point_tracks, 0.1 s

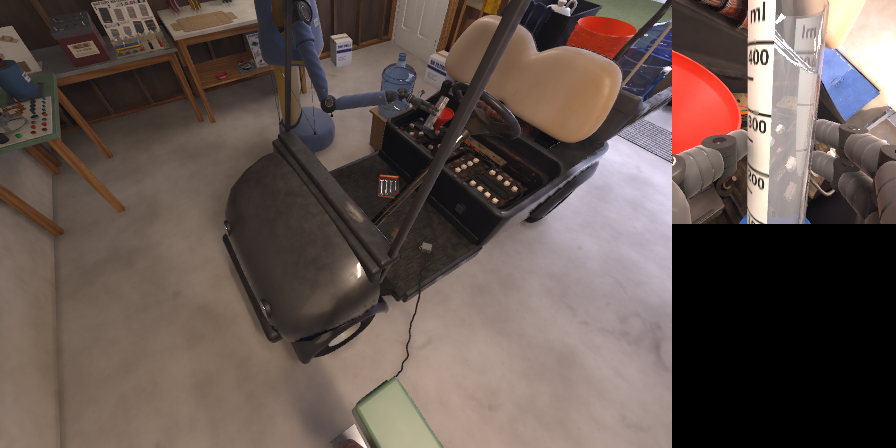R 678 -769 1926, 83 54 -11, -29 25 -92, 50, tips 0 -40 177, 15 33 178, -15 33 178. Base. Camera 1822, 0 -59 -81
0: (418.5, 102.6, 1.939)
1: (433.4, 111.8, 1.958)
2: (433.7, 110.6, 1.893)
3: (0.000, -0.040, 0.177)
4: (0.015, 0.033, 0.178)
5: (-0.015, 0.033, 0.178)
base: (0.000, 0.000, 0.000)

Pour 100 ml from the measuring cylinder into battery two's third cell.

0: (418.4, 103.3, 1.944)
1: (432.4, 113.7, 1.959)
2: (433.4, 111.7, 1.906)
3: (0.000, -0.012, 0.169)
4: (0.015, 0.009, 0.171)
5: (-0.015, 0.009, 0.171)
